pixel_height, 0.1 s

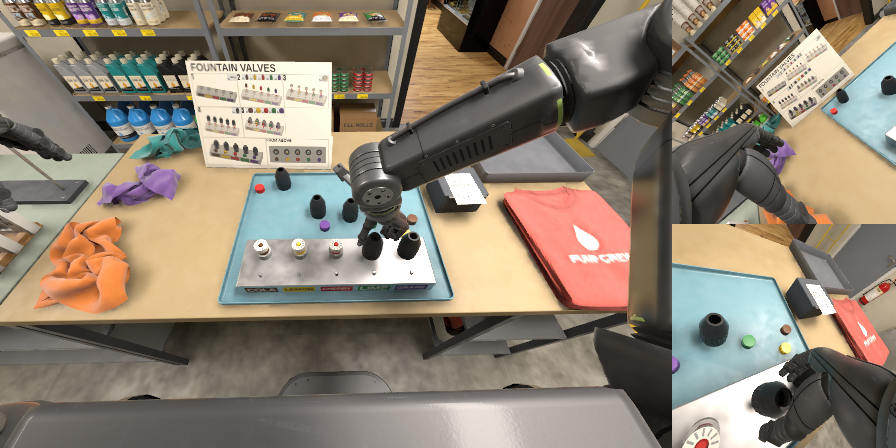R 82 421 282, -26 95 -15, 82 30 48, 59, tips 11 4 105, 21 75 106, 6 77 105, -8 35 48, -19 35 44. L -409 220 245, 0 100 0, 3 0 -100, 81, tips 13 10 103, 18 -89 104, 3 -89 105, -11 -90 102, -24 -88 86. Base. Head -1 53. Camera 528, 0 80 60, 100 0 0

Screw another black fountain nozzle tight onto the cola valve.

R369216136502464498506t500497500i500503500m500501500r500499505l501499504 L034176307 B500500500
